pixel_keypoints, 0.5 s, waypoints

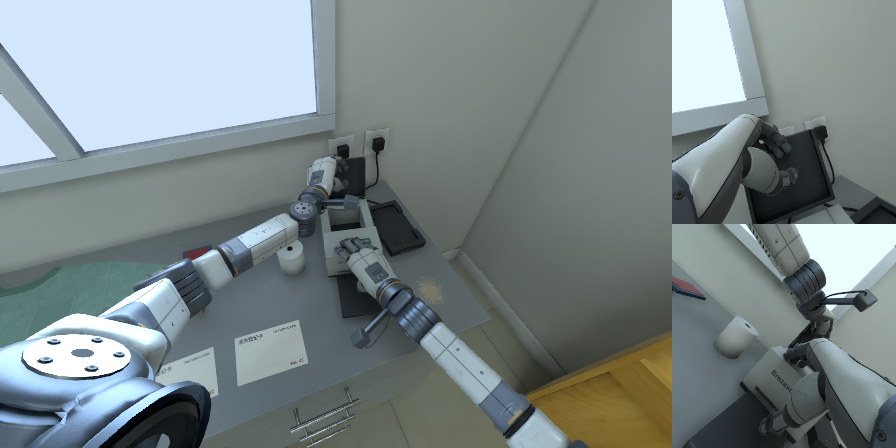R 35 107 662, -24 13 96, -46 -89 1, 93, tips 15 -7 124, 21 101 125, 4 101 125, -12 101 121, -28 101 104. L 20 -130 737, 46 -7 89, 14 99 1, 23, tips 15 -28 125, 21 -66 125, 4 -65 125, -12 -62 120, -27 -68 109. Camera 641, 0 -67 -74

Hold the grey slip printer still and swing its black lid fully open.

R532562472524592475504532478t500500500i502493502m501497501r500500500l500500500 L475433464506468461498408467t500528500i500470501m500467500r499448495l500467495
